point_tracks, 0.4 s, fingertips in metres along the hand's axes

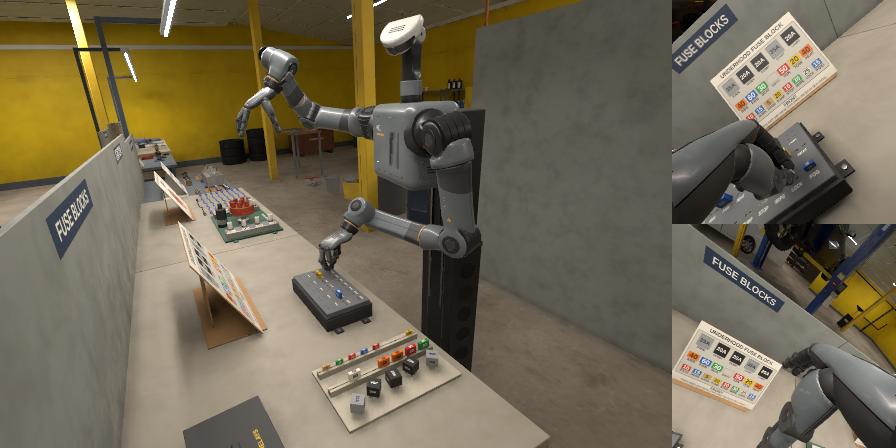R -246 -301 1129, 6 94 33, -96 15 -24, 96, tips 17 -13 122, 29 106 123, 6 107 125, -18 107 121. L -21 144 1207, -3 95 29, 89 -11 44, 0, tips 16 -41 123, 24 -56 125, 6 -56 124, -14 -42 57. Base. Camera 626, -6 -94 -33
0: (253.9, 90.5, 1.089)
1: (277.0, 128.5, 1.143)
2: (240.8, 131.6, 1.115)
3 thumb: (0.017, -0.013, 0.122)
4 index: (0.029, 0.106, 0.123)
5 middle: (0.006, 0.107, 0.125)
6 ring: (-0.018, 0.107, 0.121)
10: (329.9, 231.6, 1.172)
11: (331.5, 264.0, 1.211)
12: (326.3, 264.9, 1.203)
13 thumb: (0.016, -0.041, 0.123)
14 index: (0.024, -0.056, 0.125)
15 middle: (0.006, -0.056, 0.124)
16 ring: (-0.014, -0.042, 0.057)
base: (0.000, 0.000, 0.000)

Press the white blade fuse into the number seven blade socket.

0: (253.8, 90.5, 1.088)
1: (277.0, 128.5, 1.143)
2: (240.8, 131.6, 1.115)
10: (329.9, 233.0, 1.173)
11: (331.5, 265.3, 1.213)
12: (326.4, 266.2, 1.204)
13 thumb: (0.026, -0.085, 0.093)
14 index: (0.022, -0.027, 0.110)
15 middle: (0.006, -0.032, 0.109)
16 ring: (-0.014, -0.043, 0.057)
